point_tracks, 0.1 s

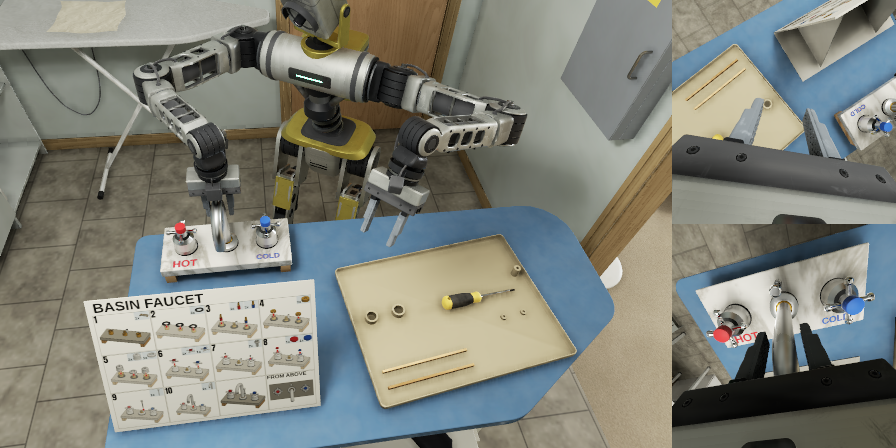R -272 -33 1125, -5 64 76, 99 -7 13, 40. L 86 18 963, -32 85 41, -81 -47 35, 50. Base. Camera 1040, 5 -64 -76
0: (211.7, 171.7, 1.033)
1: (206.1, 209.7, 1.121)
2: (232.1, 207.9, 1.129)
10: (400.3, 178.7, 0.914)
11: (363.2, 223.7, 0.975)
12: (392.8, 240.4, 0.951)
base: (0.000, 0.000, 0.000)

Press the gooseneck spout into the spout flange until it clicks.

0: (212.3, 171.1, 1.032)
1: (205.2, 209.0, 1.119)
2: (233.4, 207.1, 1.128)
10: (400.3, 178.6, 0.915)
11: (363.2, 223.6, 0.976)
12: (392.8, 240.3, 0.951)
